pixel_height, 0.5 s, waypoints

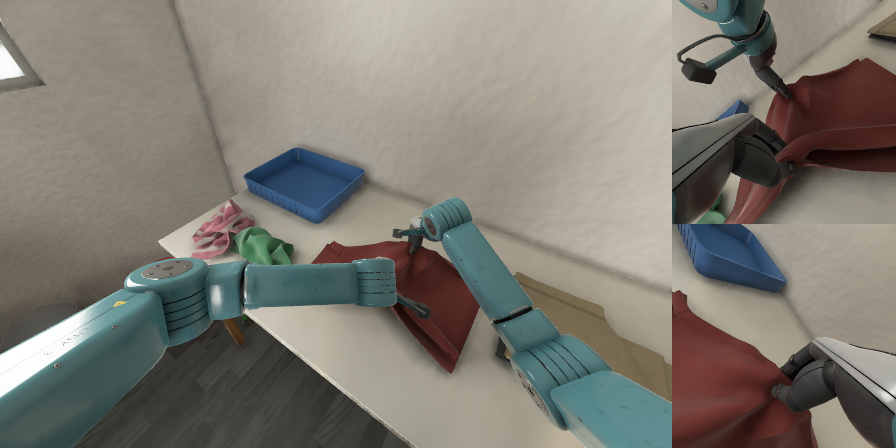R 212 516 466, -1 100 -3, 16 3 99, 0, tips 16 43 122, 22 57 125, 4 59 124. L 102 516 331, 1 100 4, -26 4 -96, 1, tips 16 -41 123, 21 -57 124, 5 -57 124. Base. Head 0 42. Camera 600, 0 67 74, 100 0 0

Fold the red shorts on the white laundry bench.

R408260053t503530483i498476488m500490496 L374305051500500500499t504467481i498523489m500509495 B500500500
